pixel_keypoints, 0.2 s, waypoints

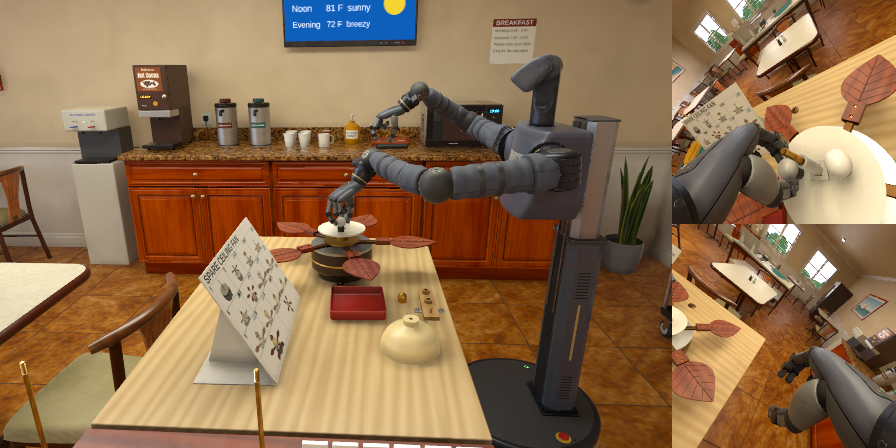R 185 -339 1833, -16 93 33, -99 -17 1, 41, tips 15 19 125, 24 75 125, 6 75 125, -10 40 66, -22 39 60. L 14 -12 1523, 1 95 31, 95 -11 29, 28, tips 15 -23 124, 24 -66 125, 7 -65 125, -10 -40 66, -21 -39 59. Base. Camera 1437, -1 -95 -32

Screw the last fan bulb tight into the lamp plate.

R552324500552372500540368500t500500500i500500500m500500500r500500500l500500500 L503440500508493498499494502t502480495i498511498m499506497r500500497l500500498 B500500500
